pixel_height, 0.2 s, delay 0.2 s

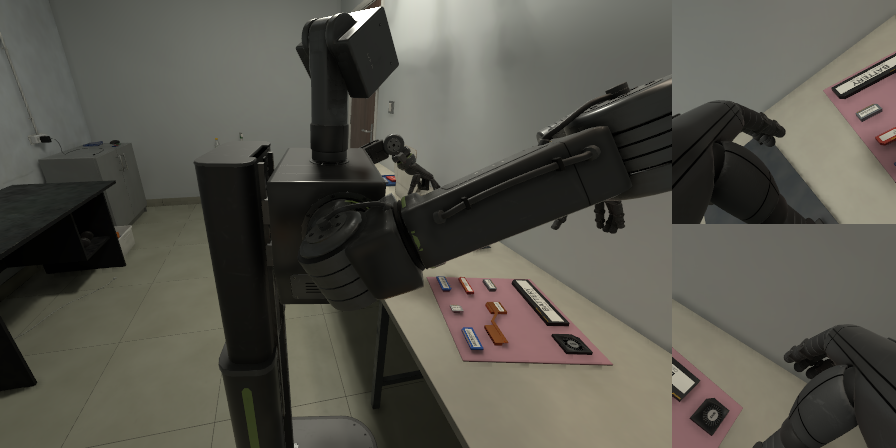R 504 253 572, 0 100 0, 100 0 3, 81, tips 13 -10 103, 18 89 104, 3 90 105, -11 90 102, -24 88 86. L 294 332 967, 3 97 -25, -100 2 -5, 81, tips 13 11 103, 20 -89 104, 5 -90 105, -8 -34 56, -18 -33 50. Base. Camera 572, 0 41 91, 100 -1 0

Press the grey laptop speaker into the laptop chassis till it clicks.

R579225318500500500500 L447212213478507499500t500500500i500500500m500500500r500500500l500500501
